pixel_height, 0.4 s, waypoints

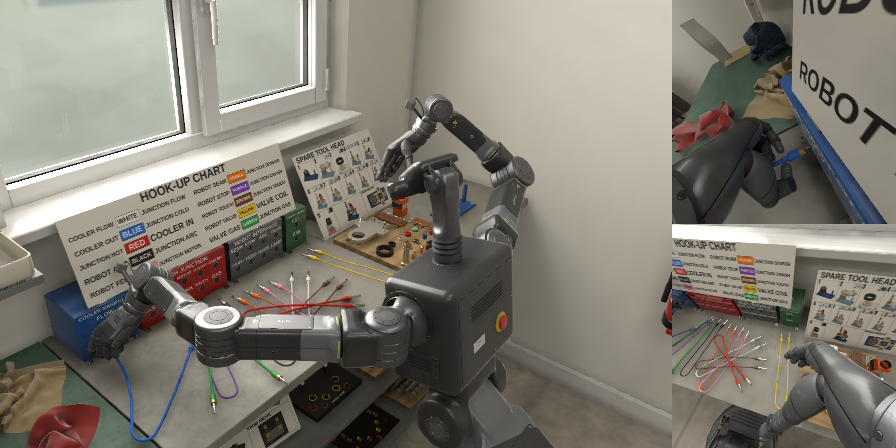R 184 643 1507, -15 79 -60, -70 34 63, 96, tips 15 -12 123, 21 106 124, 4 106 125, -13 107 122, -28 104 102. L -529 944 1087, -19 97 15, 64 1 76, 7, tips 18 -31 107, 18 -64 107, 7 -44 72, -10 -40 65, -21 -39 59. Base. Camera 974, 1 47 88, 100 -2 0

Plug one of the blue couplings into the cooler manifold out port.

R395175332 L110351029503500502499t500499500i500501500m500500501r500500501l500500500 B500500500
